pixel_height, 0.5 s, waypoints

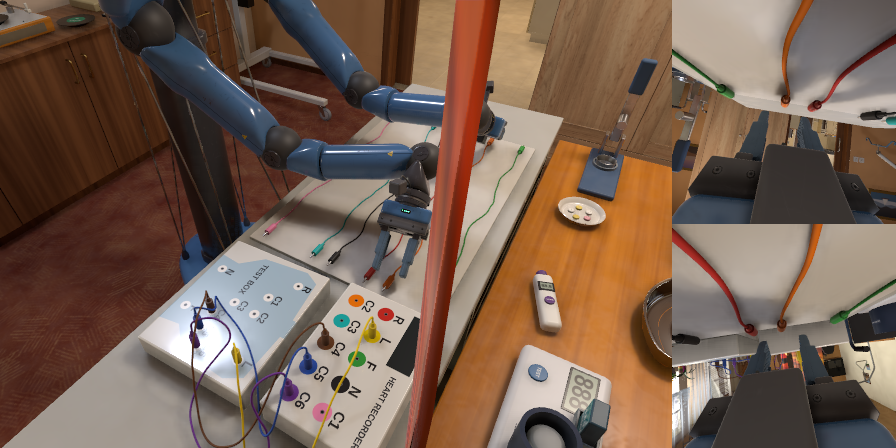R 95 627 588, -33 57 -75, 91 0 -41, 42. L 417 626 1092, 48 57 66, -81 0 59, 43. Base. Camera 677, -1 66 75, 100 1 0

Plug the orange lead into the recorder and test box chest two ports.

R390274031501500500488 L490137031500500501488 B500500500
